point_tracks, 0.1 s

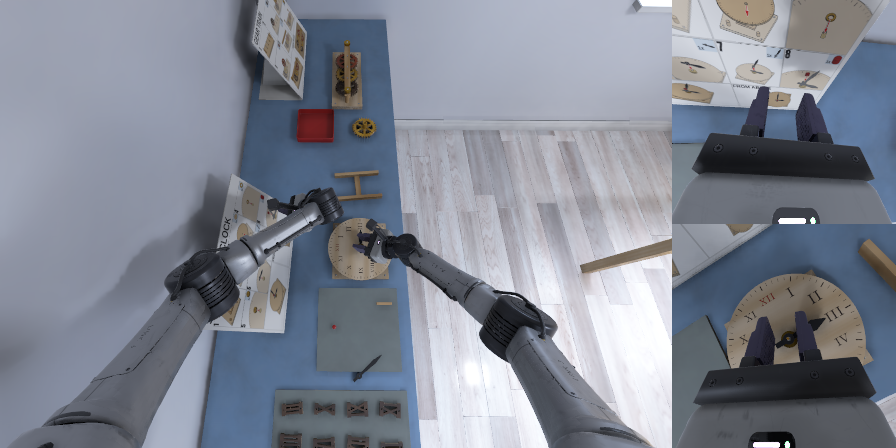R 80 61 932, -72 -8 69, 40 -86 33, 28. L -149 -15 833, -71 17 68, 12 -93 36, 36. Base. Head 0 69. Camera 984, 0 -36 -93
0: (391.7, 246.7, 0.849)
1: (357.0, 248.4, 0.924)
2: (362.6, 235.3, 0.940)
10: (310.7, 209.4, 0.752)
11: (285.0, 209.0, 0.843)
12: (281.4, 226.8, 0.823)
base: (0.000, 0.000, 0.000)
head: (0.001, 1.202)

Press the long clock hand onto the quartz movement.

0: (394.0, 247.4, 0.829)
1: (358.0, 252.2, 0.900)
2: (362.5, 237.7, 0.917)
10: (310.7, 209.4, 0.752)
11: (285.1, 209.0, 0.844)
12: (281.5, 226.8, 0.824)
